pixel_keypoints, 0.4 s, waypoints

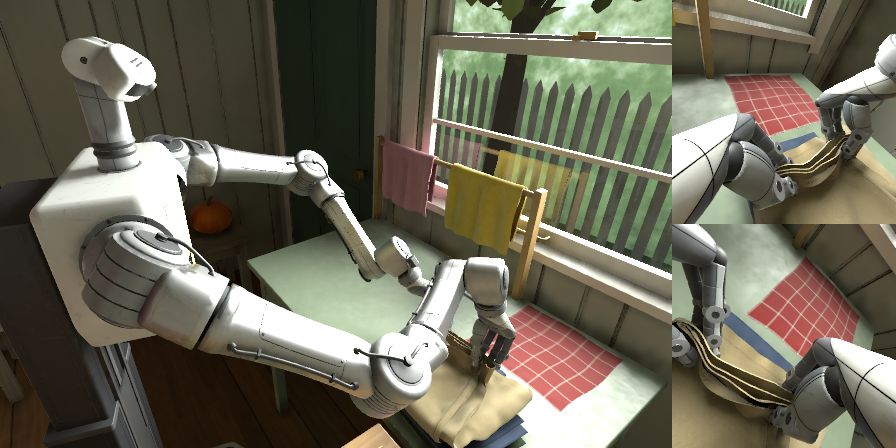R 332 320 932, -28 95 9, 79 18 58, 0, tips 16 32 134, 24 48 134, 6 50 135, -11 52 131. L 266 274 1018, 4 93 -36, -94 -9 -33, 1, tips 16 -38 135, 26 -54 136, 7 -55 137, -11 -51 132. Base. Camera 1598, -2 -89 -46

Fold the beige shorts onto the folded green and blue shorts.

R663633513643704506646705502t505539482i494481489m498489494r500500500 L602591511603659506607660504t506455477i491524487m499516491r500500500 B500500500
